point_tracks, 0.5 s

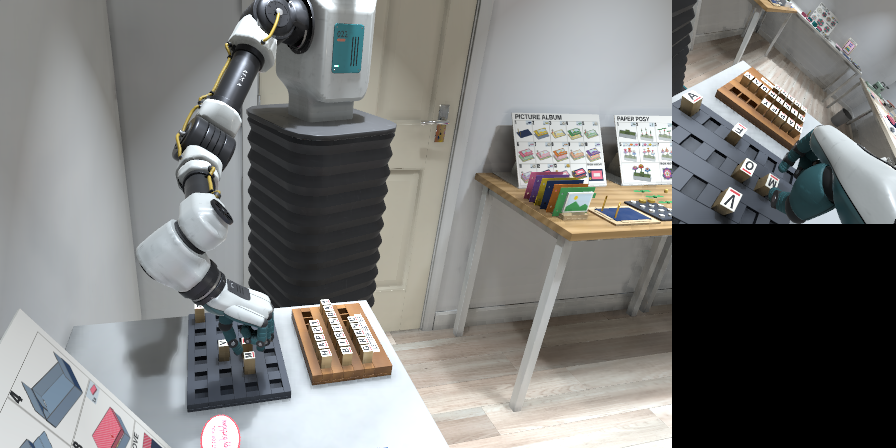R -144 203 803, -3 91 42, 97 -8 25, 11, tips 15 29 124, 15 65 126, 6 43 74, -10 40 66, -21 39 59. Base. Camera 578, 7 -91 -41
0: (245.1, 283.5, 0.752)
1: (239.3, 346.1, 0.799)
2: (257.8, 343.4, 0.806)
3: (0.015, 0.029, 0.124)
4: (0.015, 0.065, 0.126)
5: (0.006, 0.043, 0.074)
6: (-0.010, 0.040, 0.066)
7: (-0.021, 0.039, 0.059)
base: (0.000, 0.000, 0.000)

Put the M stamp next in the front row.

0: (245.2, 295.5, 0.762)
1: (241.7, 356.3, 0.810)
2: (255.6, 354.2, 0.816)
3: (0.014, 0.034, 0.124)
4: (0.015, 0.059, 0.126)
7: (-0.021, 0.039, 0.060)
